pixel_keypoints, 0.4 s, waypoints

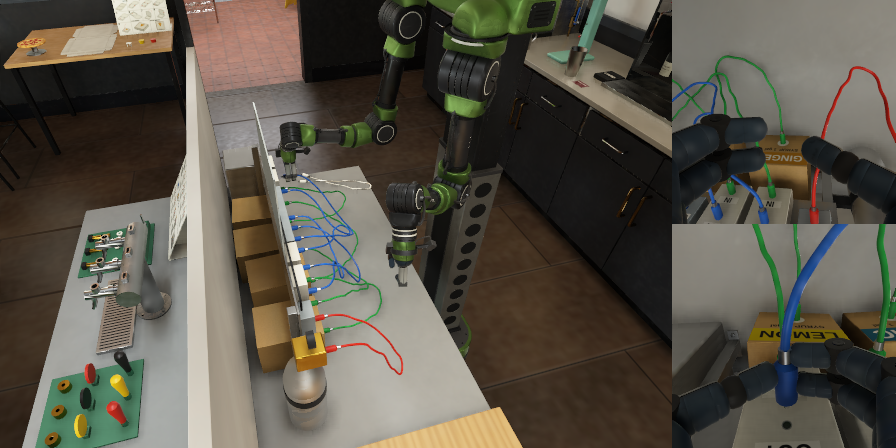R -184 -182 1694, -3 76 65, 30 63 -72, 7, tips 0 -12 126, 12 12 130, -12 13 131. L 165 132 1172, -2 62 78, 6 78 -62, 23, tips 0 20 130, 12 -19 130, -12 -19 131. Base. Camera 1229, -2 -75 -66

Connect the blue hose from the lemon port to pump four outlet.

R450390500451427497451431502t500515490i500487492m500485491 L566533500560579502558563498t500500500i500500500m500500500
